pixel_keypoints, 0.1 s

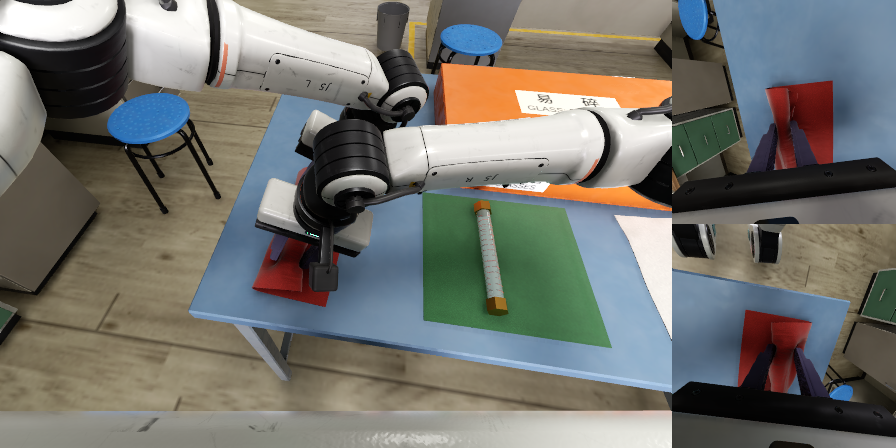R -70 50 495, -32 39 86, -93 -30 -21, 40. L -54 -41 556, -47 45 76, 87 38 32, 24. Base. Head 0 55. Camera 459, 0 -57 -82

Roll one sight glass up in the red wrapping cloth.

R474502502475554503436537501 L501405499484475503454455495 B500500500
